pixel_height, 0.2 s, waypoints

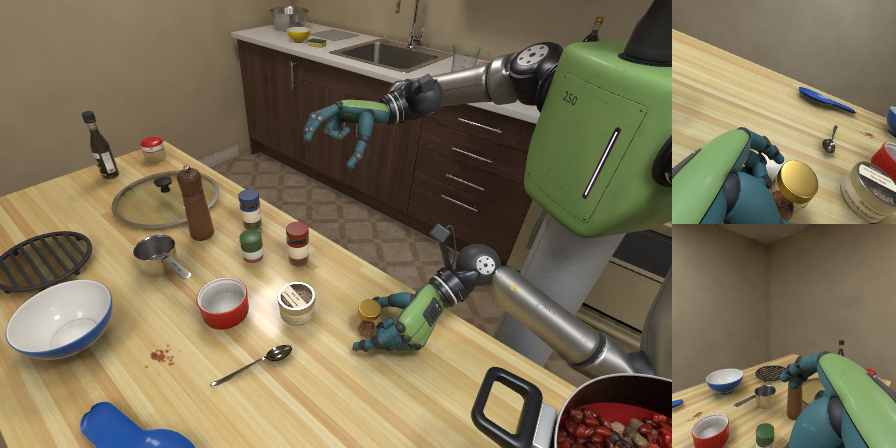R -2 341 674, -50 65 -58, -86 -43 26, 80, tips 15 -1 124, 23 94 125, 7 94 125, -10 40 66, -22 39 59. L 64 554 426, -81 55 21, 25 -1 97, 49, tips 15 -2 125, 15 -90 126, 6 -43 74, -10 -41 66, -22 -39 59. Camera 581, 1 61 79, 100 -2 0

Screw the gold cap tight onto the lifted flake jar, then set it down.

R330148240500500500501t500501500i500500500m500500500r500500500l501500499 L374322038500500500501t500500500i500500500m500500499r500500500l500500500
